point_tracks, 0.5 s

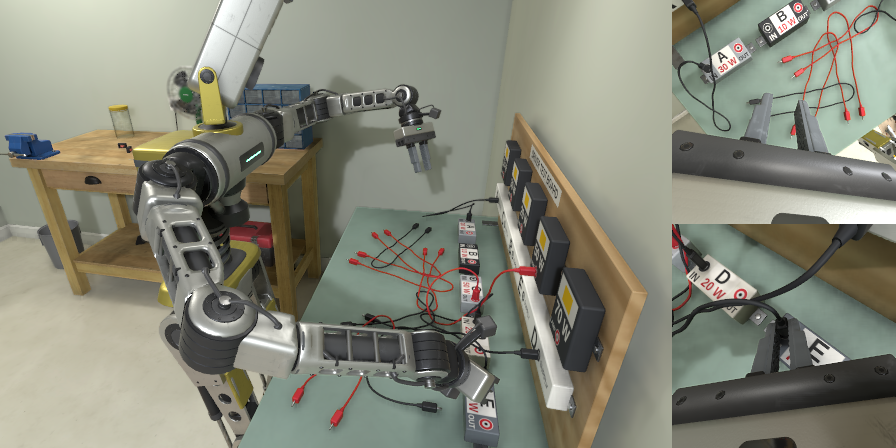R 255 270 731, 61 40 68, 59 34 -73, 12. L 251 -165 1203, 25 97 6, -86 25 -44, 27. Base. Camera 1474, -3 -90 -44
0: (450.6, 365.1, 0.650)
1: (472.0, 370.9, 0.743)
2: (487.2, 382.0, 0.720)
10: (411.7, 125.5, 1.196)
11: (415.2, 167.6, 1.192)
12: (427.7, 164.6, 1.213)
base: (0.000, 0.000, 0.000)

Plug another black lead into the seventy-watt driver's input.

0: (449.9, 375.8, 0.660)
1: (473.3, 382.9, 0.750)
2: (482.6, 390.0, 0.735)
10: (412.2, 125.8, 1.196)
11: (415.7, 168.0, 1.192)
12: (428.1, 165.0, 1.213)
